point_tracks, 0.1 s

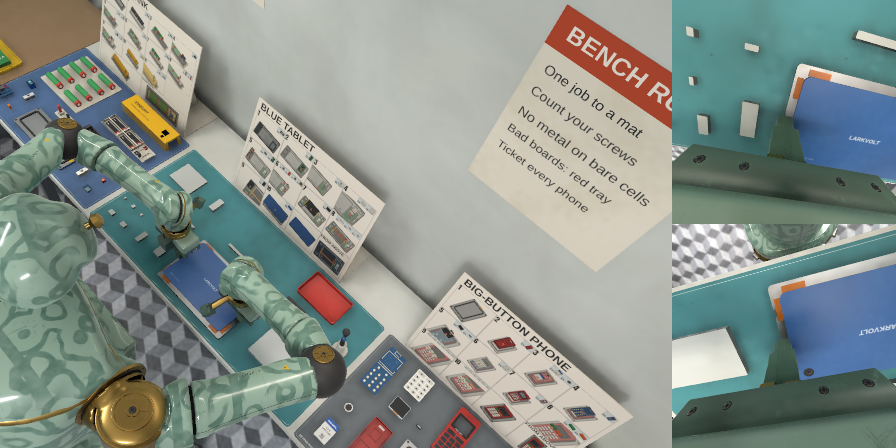R -227 223 1322, -14 53 84, -72 -64 28, 0. L -394 74 1382, -16 52 84, 71 65 -27, 0. Base. Camera 1282, 15 -53 -84
0: (241.2, 294.3, 1.222)
1: (244.0, 318.0, 1.319)
2: (238.5, 312.3, 1.325)
10: (175.5, 227.6, 1.282)
11: (182.1, 254.7, 1.379)
12: (177.1, 249.5, 1.385)
base: (0.000, 0.000, 0.000)

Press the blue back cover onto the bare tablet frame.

0: (242.5, 295.0, 1.218)
1: (245.0, 318.5, 1.316)
2: (239.4, 312.7, 1.322)
10: (174.3, 226.2, 1.280)
11: (181.2, 253.7, 1.378)
12: (176.2, 248.5, 1.383)
